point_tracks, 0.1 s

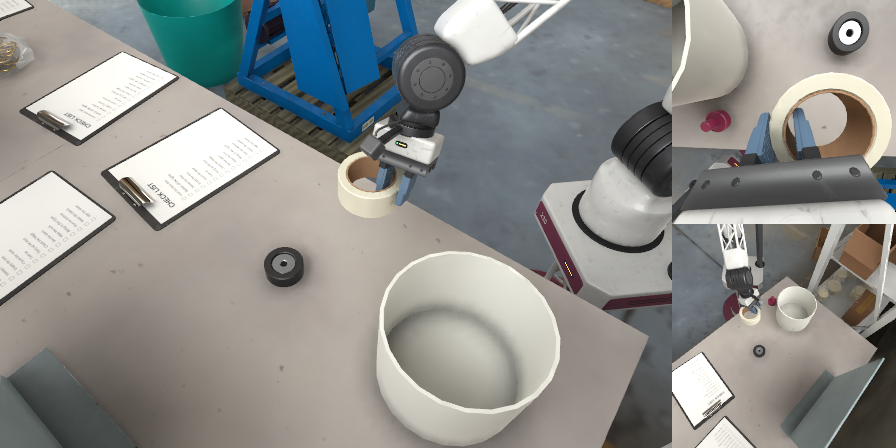R 91 -52 755, -19 85 49, -87 -38 31, 24. Camera 722, -1 -63 -78
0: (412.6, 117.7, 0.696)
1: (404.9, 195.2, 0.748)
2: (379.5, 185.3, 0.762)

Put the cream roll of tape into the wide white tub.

0: (430.5, 125.6, 0.650)
1: (414.0, 204.8, 0.705)
2: (401.5, 200.1, 0.711)
